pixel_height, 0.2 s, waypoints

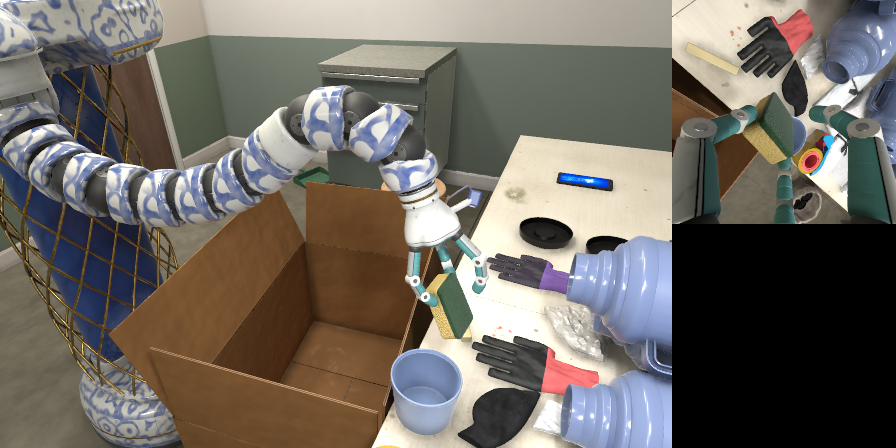R 165 468 553, 34 91 -24, -14 -20 -97, 67, tips 0 -42 147, 35 20 147, -36 22 147. Camera 680, -3 52 85, 100 6 0

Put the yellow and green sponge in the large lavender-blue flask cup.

R445310211504501507498t500500500i500500500m501499500
